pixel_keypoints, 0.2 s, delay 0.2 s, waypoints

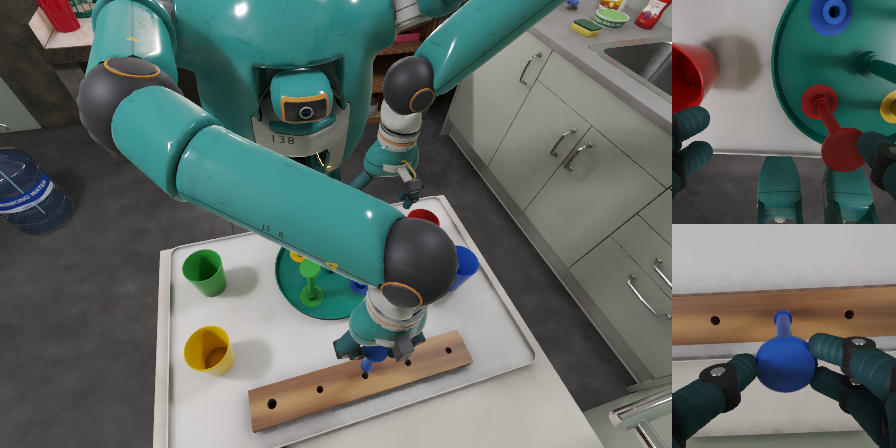R 55 172 458, -3 60 80, 96 -20 20, 29, tips 0 -24 145, 12 22 146, -12 23 147. L 83 -40 618, -6 60 80, -96 19 -22, 88, tips 0 53 145, 12 -52 147, -12 -52 147. Base. Camera 628, 4 -60 -80

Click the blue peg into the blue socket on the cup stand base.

R549562590526625575547616569t500520493i500485495m500484495 L584409504540488501594472505t500500500i500500500m500500500 B499500500
